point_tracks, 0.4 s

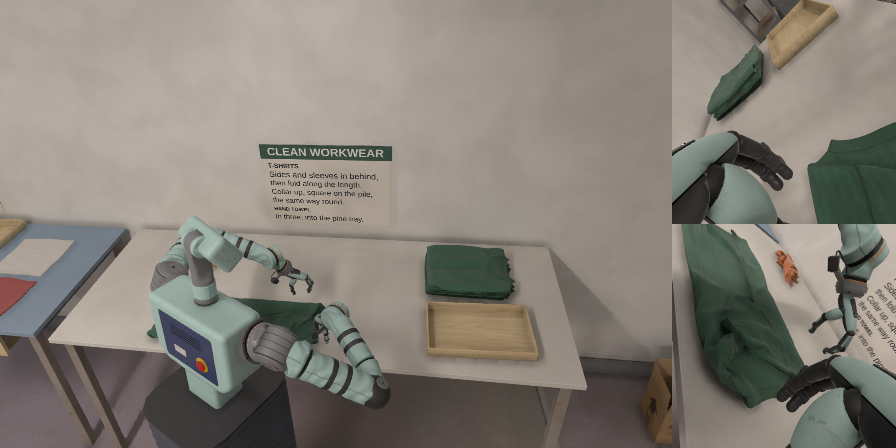R -47 385 1826, 5 80 59, -43 -52 74, 50, tips 13 8 104, 18 70 105, 3 71 105. L -136 264 2062, 5 83 55, -98 15 -13, 44, tips 13 -11 104, 18 -68 105, 3 -68 105. Base. Camera 1449, -6 -83 -55
0: (319.2, 309.1, 1.755)
1: (325.9, 340.3, 1.800)
2: (317.5, 326.7, 1.852)
3: (0.013, 0.008, 0.104)
4: (0.018, 0.070, 0.105)
5: (0.003, 0.071, 0.105)
10: (297.5, 266.1, 1.996)
11: (292.4, 291.5, 2.058)
12: (308.4, 288.7, 2.066)
13: (0.013, -0.011, 0.104)
14: (0.018, -0.068, 0.105)
15: (0.003, -0.068, 0.105)
base: (0.000, 0.000, 0.000)

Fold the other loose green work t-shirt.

0: (303.4, 306.4, 1.803)
1: (312.3, 336.4, 1.849)
2: (300.3, 325.8, 1.894)
5: (0.003, 0.070, 0.105)
10: (310.6, 268.6, 1.996)
11: (305.2, 294.0, 2.058)
12: (321.1, 290.8, 2.068)
15: (0.003, -0.067, 0.105)
base: (0.000, 0.000, -0.001)
